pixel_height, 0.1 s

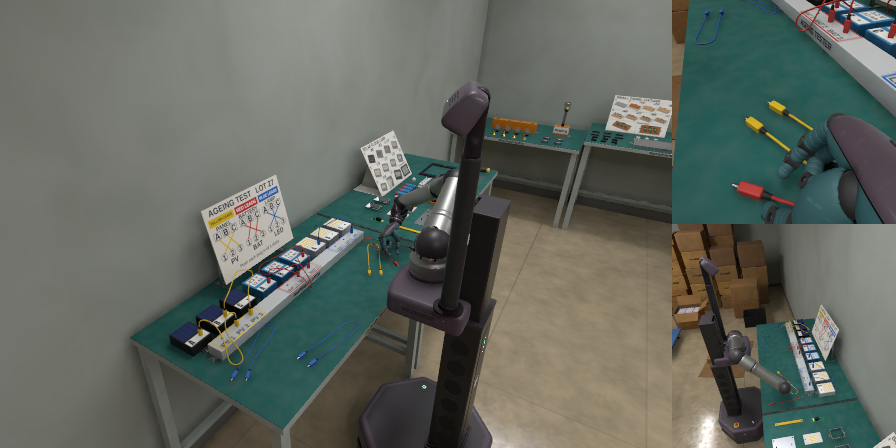R 249 1000 1608, 23 80 -56, -92 0 -38, 13, tips 15 27 124, 15 66 125, 6 44 74, -10 40 66, -21 39 59. Base. Camera 1040, 0 47 88, 100 0 0

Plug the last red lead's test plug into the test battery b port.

R393258022500501500501t500500500i500500500m500500500r500500500l500500500
